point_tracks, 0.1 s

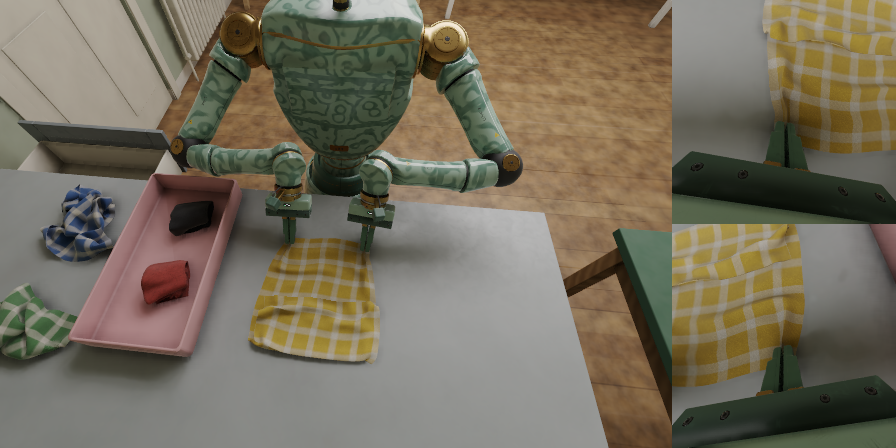R -123 39 848, -4 90 43, -100 -6 4, 2. L 78 58 834, -11 88 45, -97 -19 14, 2. Base. Camera 764, -1 -51 -86
0: (287.8, 195.4, 0.796)
1: (293.1, 237.7, 0.847)
2: (285.0, 237.2, 0.848)
10: (371.9, 203.4, 0.780)
11: (360.4, 244.1, 0.836)
12: (368.6, 245.8, 0.833)
base: (0.000, 0.000, 0.000)

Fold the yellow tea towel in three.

0: (288.5, 196.3, 0.798)
1: (293.8, 238.2, 0.850)
2: (286.1, 237.8, 0.851)
10: (371.7, 204.1, 0.781)
11: (360.4, 244.6, 0.838)
12: (367.9, 246.1, 0.835)
